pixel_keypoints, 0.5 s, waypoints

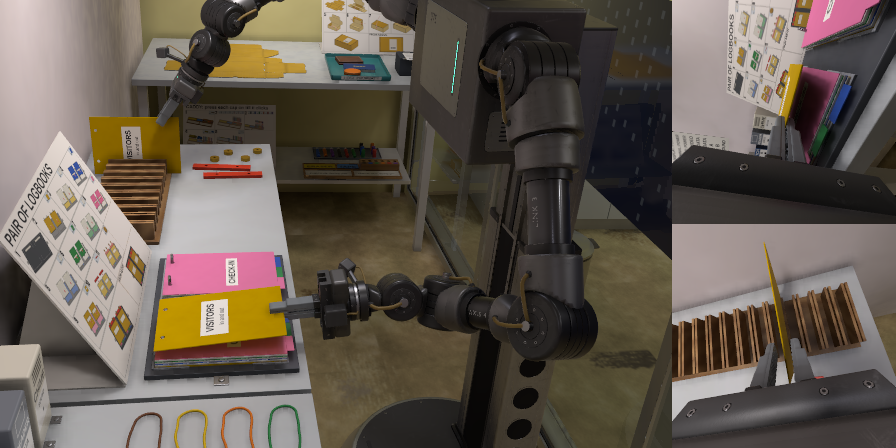R -419 -256 1797, -60 74 30, -13 -46 88, 20. L -99 145 1248, -99 10 -10, 4 88 47, 1. Base. Camera 1616, 5 -89 -46

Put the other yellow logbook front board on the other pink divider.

R352288502324348507324344497 L510623503441641502440630504 B500500500
